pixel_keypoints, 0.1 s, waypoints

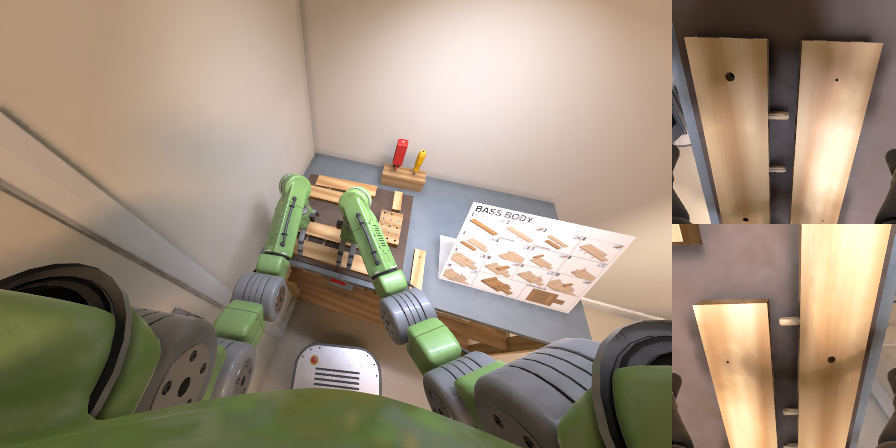R 54 79 830, 0 55 83, -30 79 -53, 126, tips 18 -90 136, 18 90 136, -18 90 136, -18 -91 136. L -118 33 858, 0 55 84, 30 -80 52, 126, tips 19 91 136, 18 -90 136, -18 -91 136, -18 90 136. Base. Camera 794, 0 -55 -83

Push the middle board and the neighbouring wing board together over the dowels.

R514512533517513528508562531t500499500i500501500m500501500r500500500 L465491533t500499500i500500500m500500500r500500500 B500500500
